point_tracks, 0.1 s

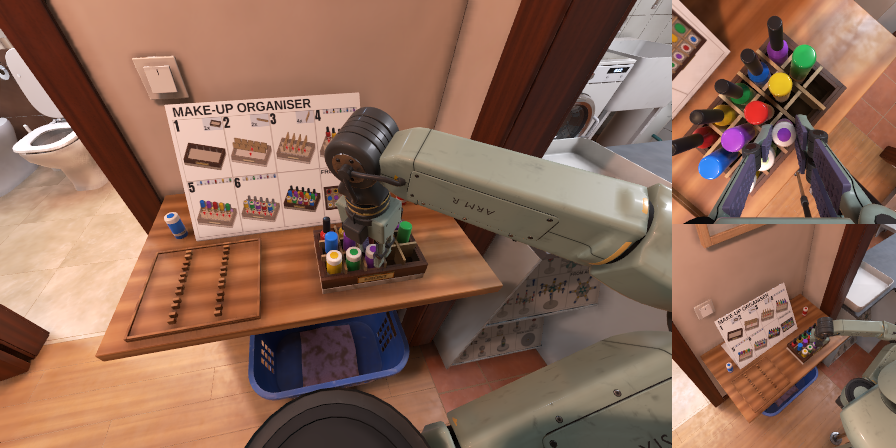R 71 49 510, 16 55 82, 78 44 -45, 28. Base. Camera 475, 0 -72 -70
0: (368.0, 211.8, 0.412)
1: (361.6, 242.5, 0.521)
2: (382.7, 254.5, 0.500)
base: (0.000, 0.000, 0.000)

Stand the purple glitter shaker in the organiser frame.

0: (368.0, 212.2, 0.413)
1: (358.4, 241.0, 0.525)
2: (386.2, 256.9, 0.497)
